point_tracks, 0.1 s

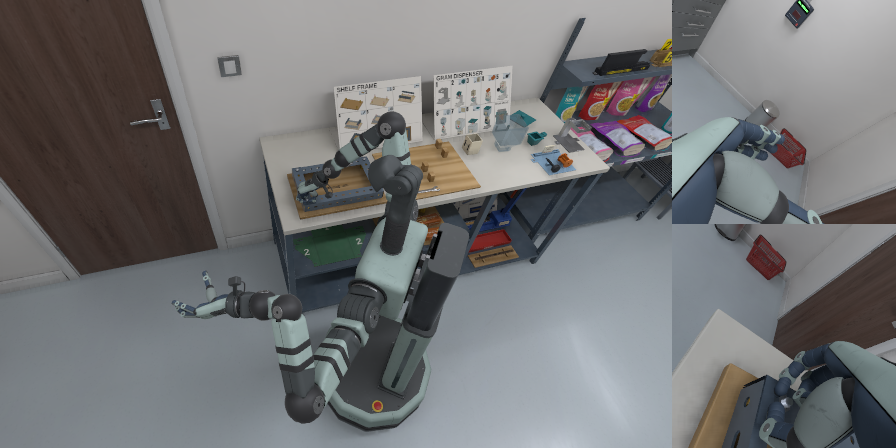R -118 -88 1623, -3 64 77, -100 -8 2, 2, tips 13 26 90, 18 45 91, 6 36 62, -8 34 56. L -362 163 1013, -71 -53 46, 67 -72 19, 81, tips 13 10 103, 18 -89 104, 3 -89 105, -11 -90 102. Base. Camera 2081, 4 -64 -77
0: (304.7, 179.4, 1.531)
1: (308.2, 201.2, 1.623)
2: (302.8, 200.8, 1.623)
3: (0.013, 0.026, 0.090)
4: (0.018, 0.045, 0.091)
5: (0.006, 0.036, 0.062)
6: (-0.008, 0.034, 0.056)
10: (217.8, 319.1, 0.958)
11: (204.8, 273.2, 1.023)
12: (175.2, 303.5, 1.004)
13: (0.013, 0.010, 0.103)
14: (0.018, -0.089, 0.104)
15: (0.003, -0.089, 0.105)
16: (-0.011, -0.090, 0.102)
base: (0.000, 0.000, 0.000)

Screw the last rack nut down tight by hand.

0: (304.5, 179.1, 1.534)
1: (307.9, 200.9, 1.626)
2: (302.9, 200.5, 1.627)
3: (0.015, 0.025, 0.090)
4: (0.016, 0.047, 0.091)
5: (0.006, 0.036, 0.061)
6: (-0.008, 0.034, 0.055)
10: (217.7, 318.7, 0.959)
11: (204.7, 272.9, 1.024)
12: (175.1, 303.1, 1.004)
